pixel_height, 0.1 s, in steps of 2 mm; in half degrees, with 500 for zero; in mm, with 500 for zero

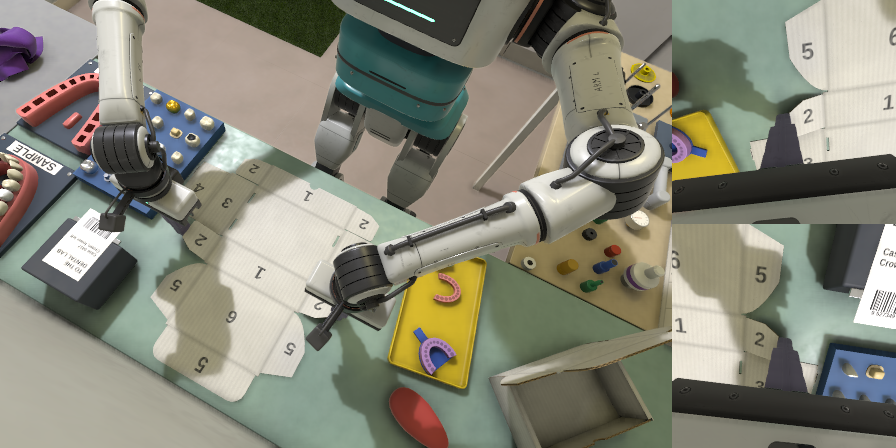R -238 693 288, 1 100 -1, -89 2 45, 0. L 69 694 130, -1 100 1, -89 -2 45, 0. Camera 1541, 8 91 40, 100 -9 0

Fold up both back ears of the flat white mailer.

R187227432496500493500 L330305432504500507500
